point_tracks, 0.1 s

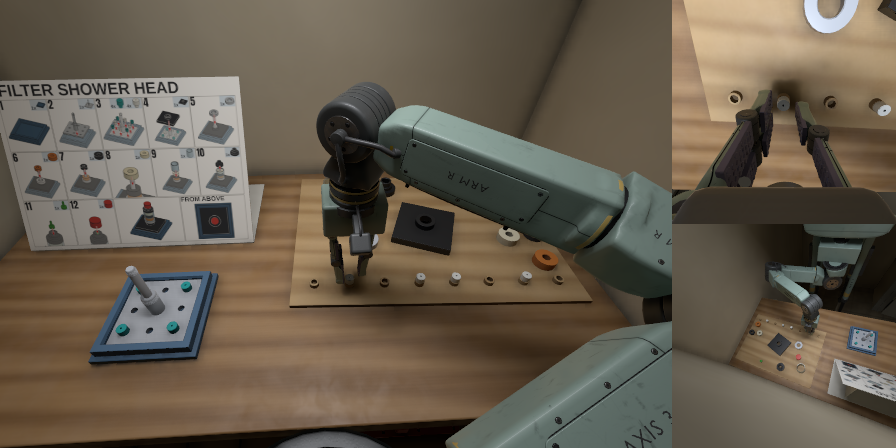R 23 67 521, 0 73 69, 100 -5 5, 24. Base. Head -3 43. Camera 465, 0 -73 -69
0: (352.1, 208.4, 0.439)
1: (335.9, 265.5, 0.520)
2: (363.1, 264.0, 0.522)
base: (0.000, 0.000, 0.000)
head: (-0.050, 0.759)

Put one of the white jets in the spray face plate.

0: (352.0, 208.4, 0.439)
1: (335.6, 265.5, 0.520)
2: (362.9, 264.1, 0.522)
